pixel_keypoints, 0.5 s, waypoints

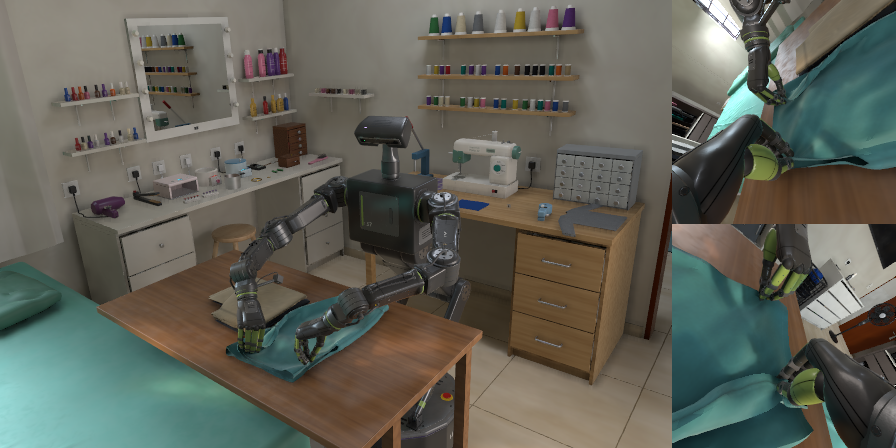R -229 355 1528, -4 97 25, 36 25 -90, 0, tips 11 42 124, 17 52 126, 1 51 127, -13 47 122, -28 49 109. L -73 361 1443, -12 95 29, 94 20 -27, 0, tips 15 -40 125, 21 -52 126, 3 -49 126, -12 -47 122, -28 -49 109. Base. Camera 1644, -5 -94 -34

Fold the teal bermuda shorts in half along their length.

R418615499418671497419676497t507528486i502483493m503488494r500500500l500500500 L477637500t504470485i498517493m502509495r500500500l500500500 B500500500
